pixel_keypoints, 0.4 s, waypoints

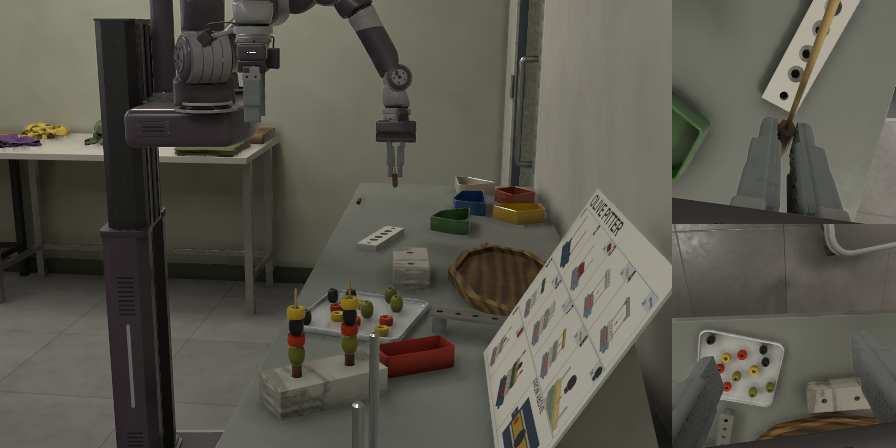R -146 -202 1447, 0 97 24, -1 -24 97, 94. L 142 -124 1925, -2 100 5, -99 -3 11, 12. Base. Camera 1347, 0 -97 -24

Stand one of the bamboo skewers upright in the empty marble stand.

R417231500416338500421328500 L565375445559444414570445415 B500500500
